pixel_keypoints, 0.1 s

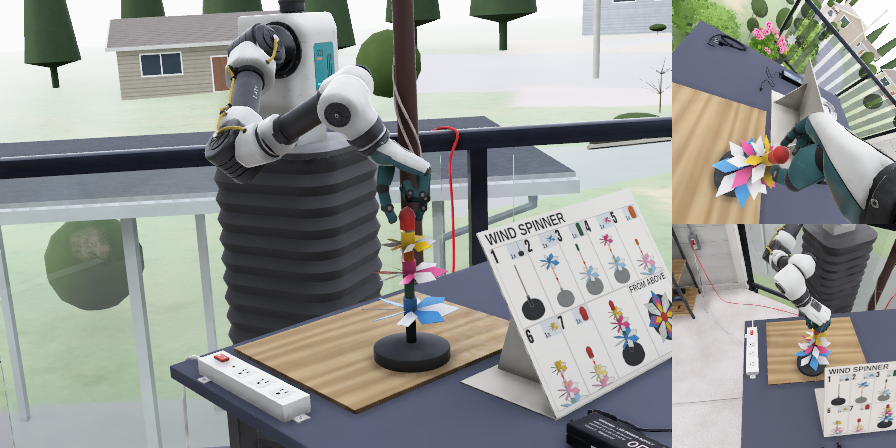R 119 -16 1404, 5 97 23, 96 -11 24, 18, tips 15 24 124, 15 70 126, 7 43 72, -10 40 64, -21 39 58. Base. Camera 595, -6 -97 -24

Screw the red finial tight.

R567380501562486499578482502t500504500i500498500m500500502r500500501l500500502 B500500500
